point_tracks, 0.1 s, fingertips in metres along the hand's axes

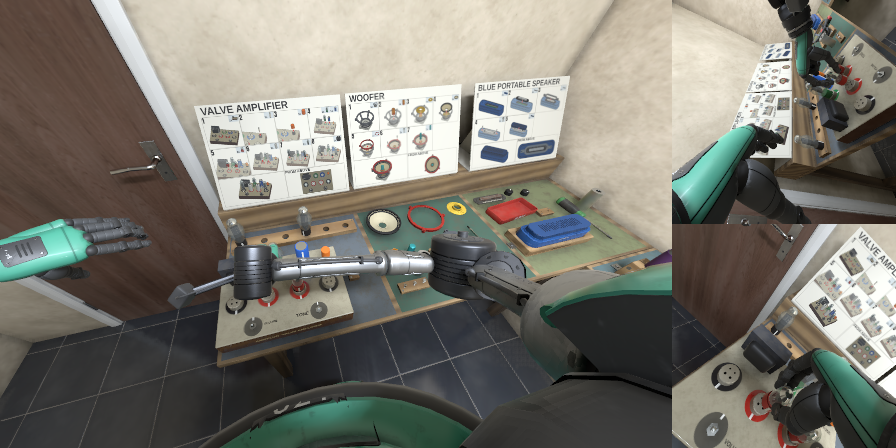R -171 132 513, 0 68 73, -41 -67 62, 17, tips 14 31 124, 23 62 125, 5 64 125, -10 43 56, -22 42 51. L -429 64 431, -7 19 98, -83 53 -16, 96, tips 15 12 123, 21 -106 124, 4 -106 125, -13 -107 122, -28 -104 102. Base. Head -14 46. Camera 603, 1 -68 -73
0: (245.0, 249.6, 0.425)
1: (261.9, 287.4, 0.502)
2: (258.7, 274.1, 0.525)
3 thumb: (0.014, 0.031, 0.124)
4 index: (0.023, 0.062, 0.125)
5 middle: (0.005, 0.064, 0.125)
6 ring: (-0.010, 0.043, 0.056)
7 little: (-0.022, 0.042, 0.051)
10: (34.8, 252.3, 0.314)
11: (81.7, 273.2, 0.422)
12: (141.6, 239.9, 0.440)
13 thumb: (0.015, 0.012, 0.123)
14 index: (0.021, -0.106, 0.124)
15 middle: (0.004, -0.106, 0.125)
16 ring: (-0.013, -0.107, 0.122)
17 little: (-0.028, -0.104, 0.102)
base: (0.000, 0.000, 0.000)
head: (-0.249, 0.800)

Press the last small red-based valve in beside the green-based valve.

0: (245.0, 249.6, 0.426)
1: (261.2, 284.6, 0.507)
2: (259.3, 276.7, 0.520)
3 thumb: (0.018, 0.059, 0.113)
4 index: (0.021, 0.048, 0.120)
5 middle: (0.005, 0.049, 0.119)
6 ring: (-0.011, 0.043, 0.056)
10: (34.9, 252.3, 0.314)
11: (81.7, 273.2, 0.422)
12: (141.7, 239.9, 0.440)
head: (-0.250, 0.798)
